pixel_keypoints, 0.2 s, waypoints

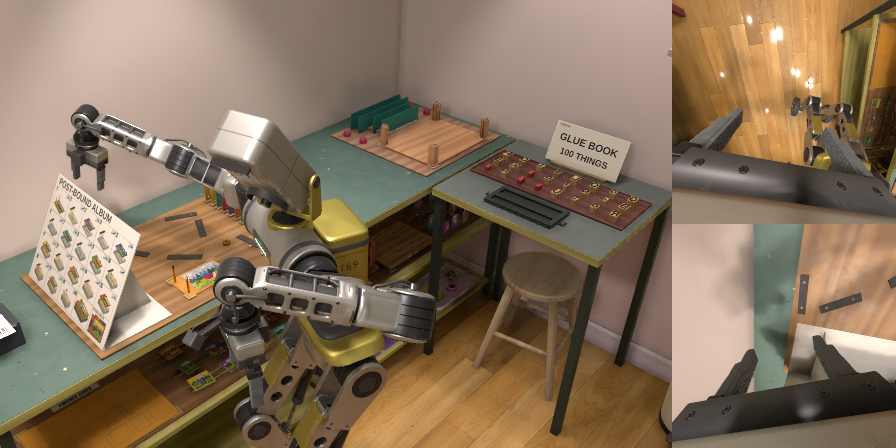R -726 -129 1987, -17 78 60, 89 39 -25, 78. L -157 266 1180, 1 84 54, -42 -48 77, 110. Base. Camera 1185, -1 -84 -54

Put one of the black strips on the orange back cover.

R260392515253438512270451513 L404648500 B500500500
